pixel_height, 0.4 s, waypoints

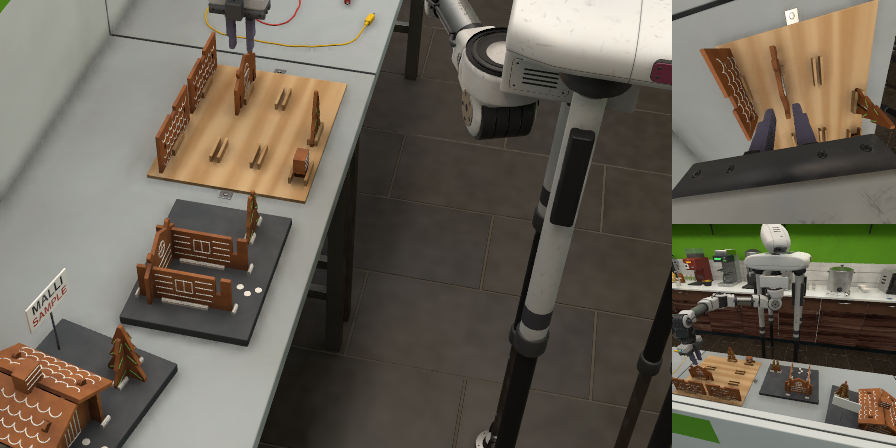R -154 1242 1829, 1 100 -2, 98 -1 -21, 24. Base. Camera 1383, 2 69 73, 100 -3 0

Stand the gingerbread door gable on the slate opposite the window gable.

R242043128502500500500 B500500500
